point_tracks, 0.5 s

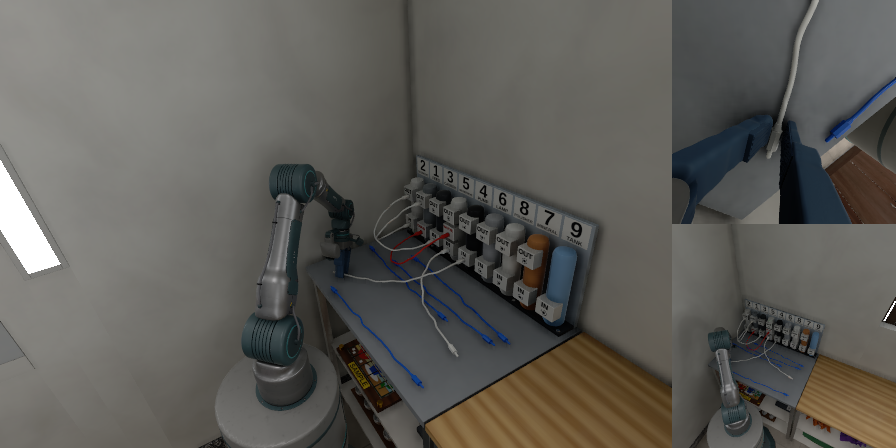R 16 188 1445, -1 97 23, -47 20 -86, 16. Base. Camera 867, -13 -87 -48
0: (339.7, 242.2, 1.418)
1: (341.5, 271.5, 1.461)
2: (337.1, 274.4, 1.430)
base: (0.000, 0.000, 0.000)

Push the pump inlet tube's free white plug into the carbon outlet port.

0: (339.7, 243.2, 1.420)
1: (341.1, 272.7, 1.460)
2: (337.5, 275.1, 1.434)
